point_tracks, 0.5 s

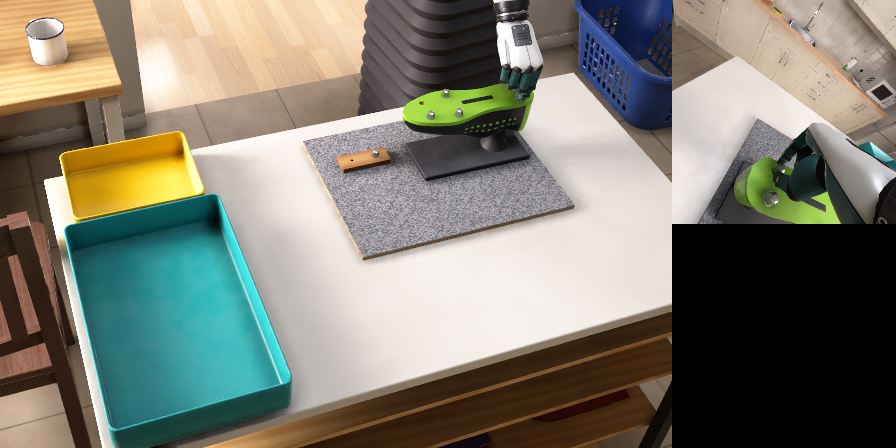R 353 -255 1798, -3 70 71, 25 70 -67, 1, tips 15 35 124, 16 57 125, 7 44 67, -9 40 59, -21 40 54. Base. Camera 2097, 4 -70 -71
0: (530.2, 37.8, 1.712)
1: (516.9, 87.1, 1.805)
2: (521.0, 93.6, 1.791)
3: (0.015, 0.035, 0.124)
4: (0.016, 0.057, 0.125)
5: (0.007, 0.044, 0.067)
6: (-0.009, 0.040, 0.059)
7: (-0.021, 0.040, 0.054)
base: (0.000, 0.000, 0.000)

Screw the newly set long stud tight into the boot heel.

0: (530.3, 37.5, 1.712)
1: (522.3, 88.0, 1.803)
2: (515.3, 92.0, 1.793)
3: (0.016, 0.046, 0.120)
4: (0.018, 0.044, 0.120)
5: (0.007, 0.045, 0.063)
6: (-0.010, 0.041, 0.057)
7: (-0.021, 0.041, 0.051)
